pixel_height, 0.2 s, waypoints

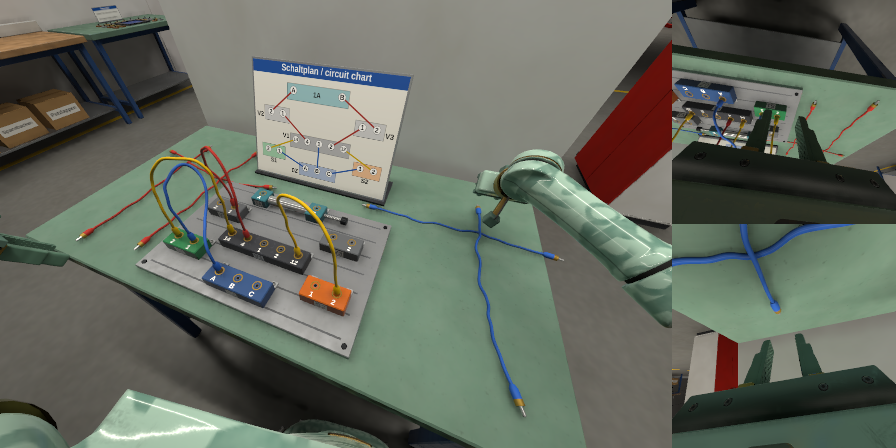R 401 410 486, 26 73 64, -93 1 36, 32. L -466 321 230, 20 90 38, -89 1 46, 34. Base. Head 12 47. Camera 501, 0 74 68, 100 0 0

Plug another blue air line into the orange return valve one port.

R488197066510491498500 L048253179 B500500500 E500500
